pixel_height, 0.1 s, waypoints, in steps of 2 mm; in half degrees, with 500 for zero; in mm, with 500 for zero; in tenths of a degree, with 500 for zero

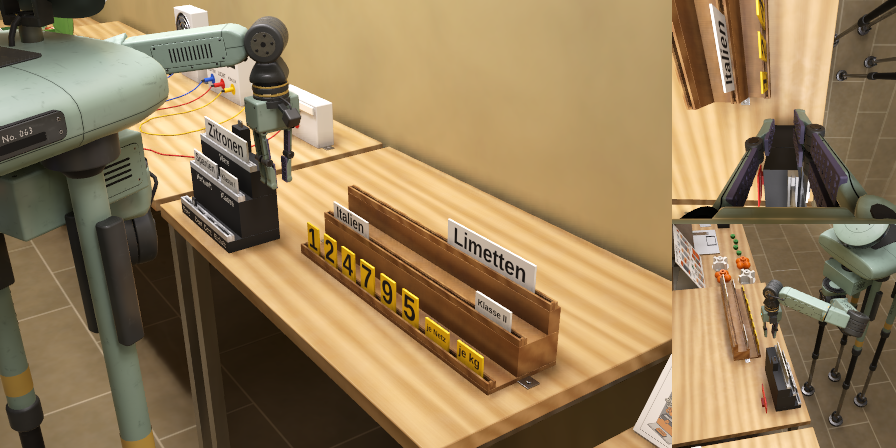R -127 553 1395, 1 100 1, -85 1 -52, 24. Base. Camera 1523, -2 43 90, 100 4 0

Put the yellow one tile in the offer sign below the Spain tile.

R300194465502500496500 B500500500
